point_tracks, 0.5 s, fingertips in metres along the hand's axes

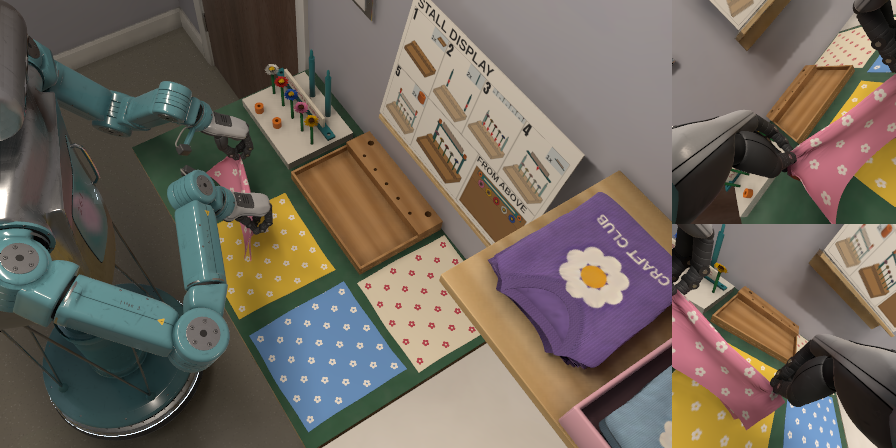R -173 3 1421, -1 50 86, 96 -24 15, 0, tips 14 43 122, 22 47 125, 3 46 125. L -229 -159 1515, -2 51 86, -96 24 -16, 0, tips 20 -49 122, 22 -62 124, 5 -45 123. Base. Camera 1399, 2 -51 -86
0: (248.4, 193.8, 1.317)
1: (249.5, 225.3, 1.419)
2: (258.6, 223.1, 1.422)
3 thumb: (0.014, 0.043, 0.122)
4 index: (0.022, 0.047, 0.125)
5 middle: (0.003, 0.046, 0.125)
10: (228.2, 119.8, 1.412)
11: (230.2, 154.5, 1.514)
12: (238.8, 152.5, 1.517)
13 thumb: (0.020, -0.049, 0.122)
14 index: (0.022, -0.062, 0.124)
15 middle: (0.005, -0.045, 0.123)
base: (0.000, 0.000, 0.000)

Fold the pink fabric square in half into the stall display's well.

0: (249.5, 200.1, 1.309)
1: (250.5, 231.3, 1.411)
2: (259.7, 229.2, 1.414)
3 thumb: (0.019, 0.073, 0.106)
4 index: (0.018, 0.025, 0.112)
5 middle: (0.006, 0.035, 0.118)
10: (232.1, 125.0, 1.405)
11: (233.7, 159.4, 1.507)
12: (242.4, 157.6, 1.510)
13 thumb: (0.020, -0.074, 0.107)
14 index: (0.020, -0.046, 0.118)
15 middle: (0.005, -0.038, 0.119)
